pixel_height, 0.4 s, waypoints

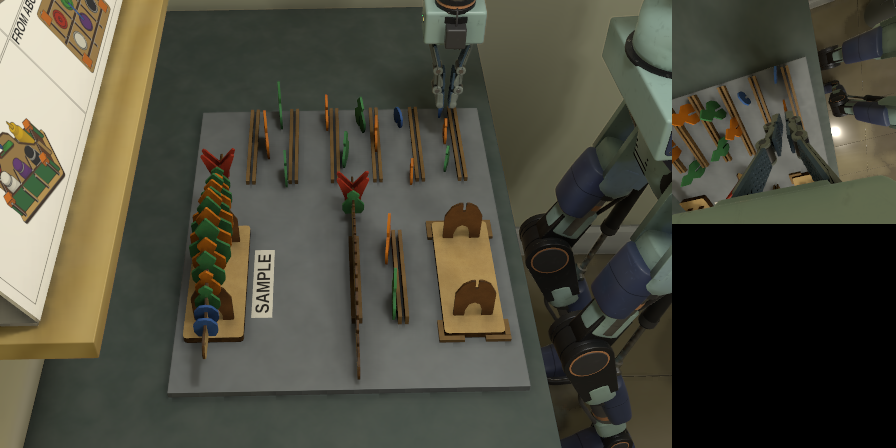R 179 986 1256, 0 100 0, 100 0 -1, 8. Base. Camera 1097, -1 72 70, 100 1 0

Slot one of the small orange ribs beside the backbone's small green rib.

R446095108500500500501
